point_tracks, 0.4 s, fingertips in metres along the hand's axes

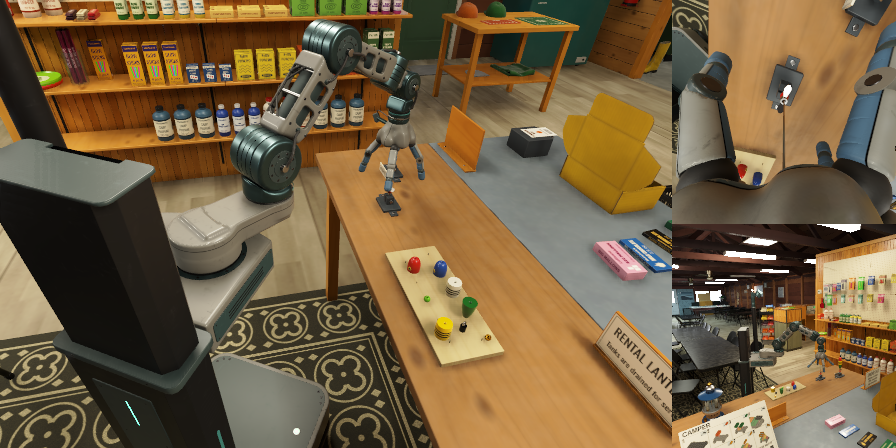R 169 -160 1209, -2 80 60, 98 15 -16, 160, tips 0 -91 158, 124 0 139, 0 88 159, -124 0 139. Base. Camera 1505, 2 -80 -60
0: (395.7, 132.6, 1.137)
1: (361.7, 166.1, 1.224)
2: (421.4, 173.6, 1.195)
3 thumb: (0.000, -0.091, 0.158)
4 index: (0.124, 0.000, 0.139)
5 middle: (0.000, 0.088, 0.159)
6 ring: (-0.124, 0.000, 0.139)
base: (0.000, 0.000, 0.000)

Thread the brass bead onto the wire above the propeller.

0: (396.2, 129.0, 1.130)
1: (364.8, 163.2, 1.216)
2: (419.0, 170.0, 1.190)
3 thumb: (0.000, -0.081, 0.158)
5 middle: (0.000, 0.080, 0.158)
